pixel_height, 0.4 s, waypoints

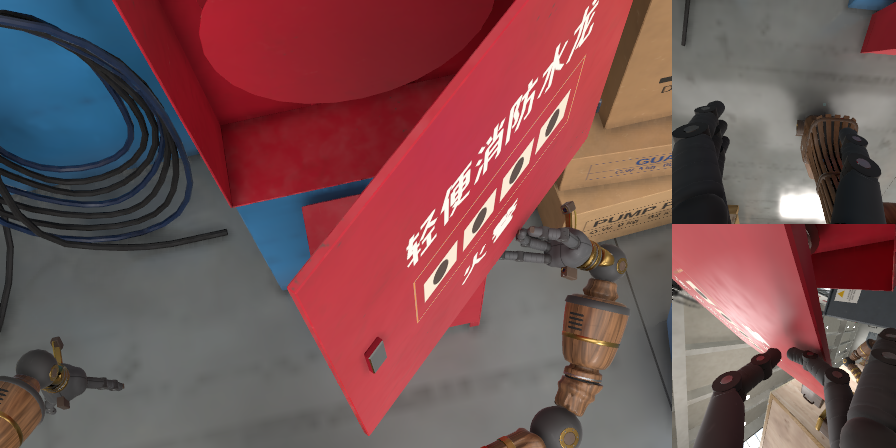R 185 1482 572, -70 -71 2, -70 70 14, 6, tips 0 -12 145, 23 101 130, 0 11 146, -23 100 131. L -749 1792 365, 0 100 0, 98 0 18, 126, tips 0 76 145, 23 -74 147, 0 -74 147, -23 -74 147. Camera 1929, -10 92 38, 99 11 0

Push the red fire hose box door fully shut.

R513222447494501502499t500500500i500501499m500500500r500503497 L083392138
